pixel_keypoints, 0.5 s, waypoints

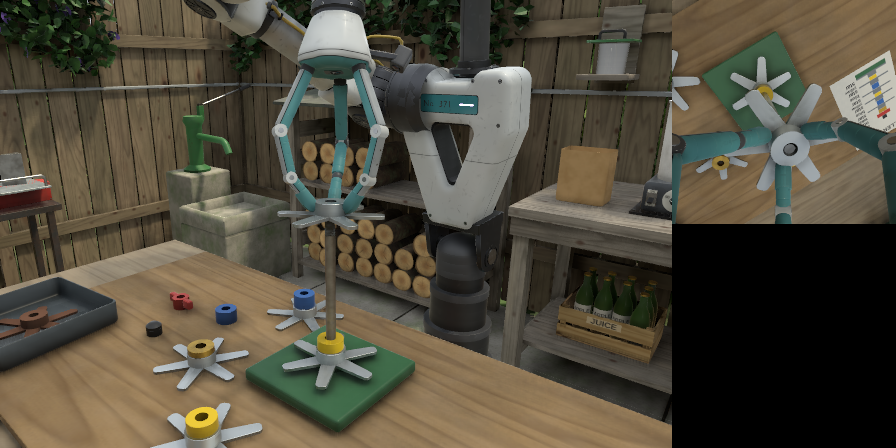R -7 -24 563, -4 100 3, -17 2 -99, 30, tips 0 -19 198, 22 11 199, -18 9 199. Base. Camera 376, -1 -96 -29

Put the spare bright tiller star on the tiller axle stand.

R498323509496483496491484522t500518494i473485490m526488490 B500500500
